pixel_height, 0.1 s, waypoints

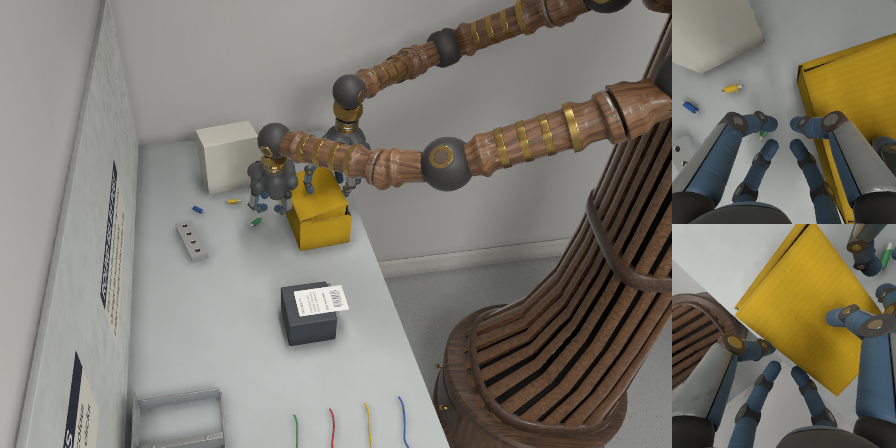R 66 975 1296, 0 100 0, -27 0 96, 41, tips 0 -29 179, 88 0 177, -2 31 179, -20 0 179. L -126 1018 1267, -8 93 37, 71 -20 67, 32, tips 0 26 179, 26 0 178, 0 -26 179, -26 0 179. Base. Camera 1100, 3 65 76, 100 -5 0

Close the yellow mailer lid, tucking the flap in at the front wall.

R341185118502500494497t500501499i485502501m502499499r501500500 L271200082500501500501t500500500i500500500m500500500r500500499 B500500500
